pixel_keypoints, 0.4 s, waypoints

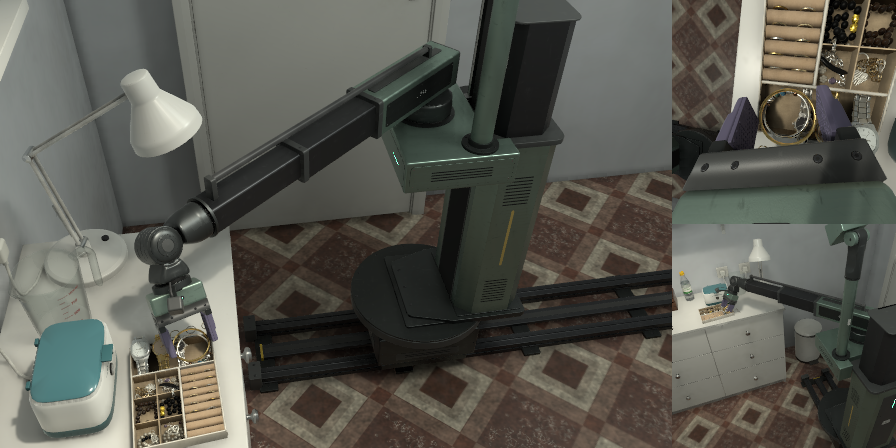R -261 211 1217, 27 94 18, -87 32 -37, 66. Base. Camera 1016, 1 -75 -66

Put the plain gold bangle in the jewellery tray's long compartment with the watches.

R336587496378665501334691502 B500500500
